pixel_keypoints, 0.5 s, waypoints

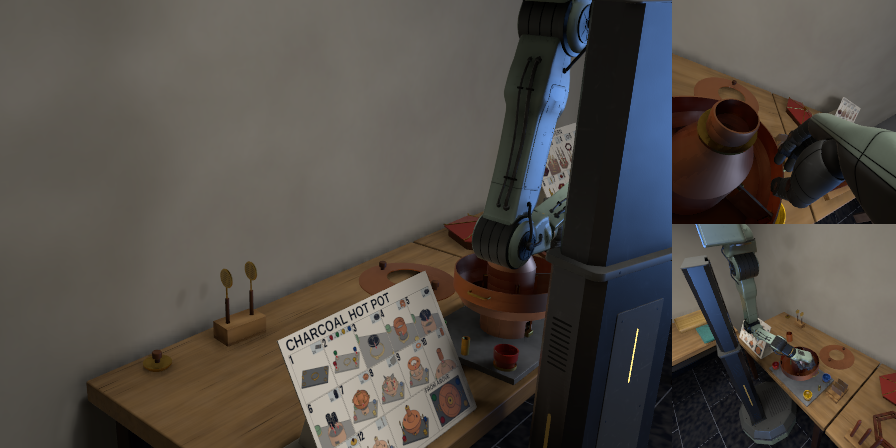R 518 61 1829, -1 91 41, -18 -40 90, 19, tips 19 37 149, 31 75 150, 8 76 150, -13 49 78. Base. Camera 872, 2 -94 -34

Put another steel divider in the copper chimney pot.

R689444594691508599682502592t500500500i500500500m500500500r500499501 B500500500
